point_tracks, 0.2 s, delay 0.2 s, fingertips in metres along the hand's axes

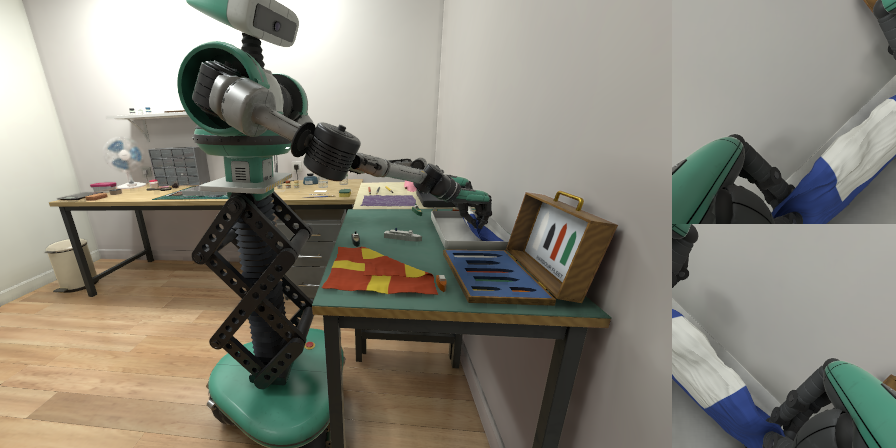R 423 -2 875, 41 87 29, 91 -41 -6, 0, tips 20 36 123, 24 48 125, 5 40 122, -10 43 56, -22 42 51. L 458 -60 1058, 38 92 14, -83 27 48, 0, tips 16 -34 123, 24 -47 125, 6 -47 122, -10 -43 56, -22 -42 51. Base. Camera 347, -4 -95 -30
0: (468.0, 185.4, 0.841)
1: (476.3, 223.9, 0.876)
2: (482.7, 221.1, 0.875)
3 thumb: (0.020, 0.036, 0.123)
4 index: (0.024, 0.048, 0.125)
5 middle: (0.005, 0.040, 0.122)
6 ring: (-0.010, 0.043, 0.056)
7 little: (-0.022, 0.042, 0.051)
10: (453.7, 174.1, 1.041)
11: (461.7, 206.8, 1.063)
12: (467.6, 205.1, 1.053)
13 thumb: (0.016, -0.034, 0.123)
14 index: (0.024, -0.047, 0.125)
15 middle: (0.006, -0.047, 0.122)
16 ring: (-0.010, -0.043, 0.056)
17 little: (-0.022, -0.042, 0.051)
base: (0.000, 0.000, 0.000)

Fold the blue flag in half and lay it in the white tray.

0: (452.4, 195.0, 0.856)
1: (461.1, 232.5, 0.891)
2: (467.4, 229.7, 0.890)
3 thumb: (0.019, 0.066, 0.108)
4 index: (0.018, 0.030, 0.116)
5 middle: (0.004, 0.030, 0.115)
6 ring: (-0.010, 0.043, 0.055)
7 little: (-0.021, 0.041, 0.052)
10: (441.1, 181.9, 1.057)
11: (449.2, 214.0, 1.078)
12: (454.9, 212.4, 1.069)
13 thumb: (0.019, -0.067, 0.107)
14 index: (0.018, -0.030, 0.116)
15 middle: (0.004, -0.036, 0.115)
17 little: (-0.021, -0.041, 0.051)
